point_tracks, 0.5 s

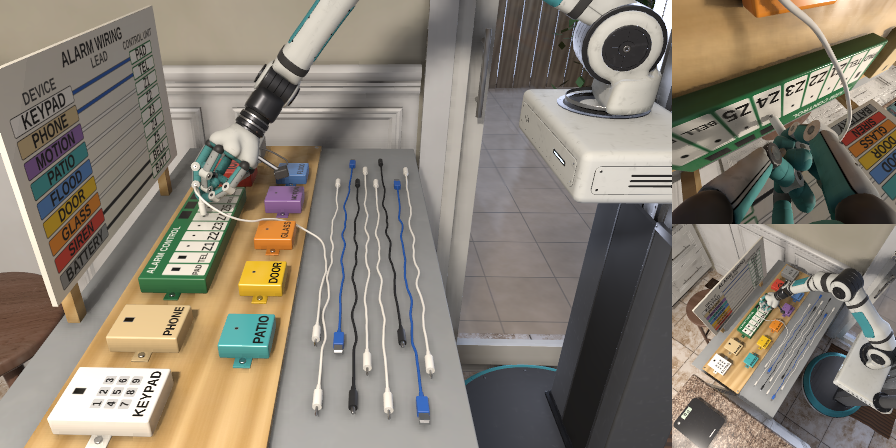R -247 -51 1024, -54 84 0, -69 -45 -57, 15, tips 0 31 90, 5 0 140, -1 -6 126, -8 5 143, 16 5 106. Base. Camera 1377, -1 -87 -49
0: (238.5, 142.5, 1.024)
1: (211.7, 200.4, 1.034)
2: (196.3, 191.5, 1.014)
3: (0.000, 0.031, 0.090)
4: (0.005, 0.000, 0.140)
5: (-0.001, -0.006, 0.126)
6: (-0.008, 0.005, 0.143)
7: (0.016, 0.005, 0.106)
base: (0.000, 0.000, 0.000)

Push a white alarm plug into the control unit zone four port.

0: (240.6, 149.5, 1.032)
1: (214.8, 207.3, 1.042)
2: (198.3, 198.1, 1.021)
3: (0.000, 0.028, 0.100)
4: (-0.008, 0.004, 0.130)
5: (-0.009, -0.013, 0.113)
6: (0.005, -0.007, 0.132)
7: (0.020, 0.007, 0.094)
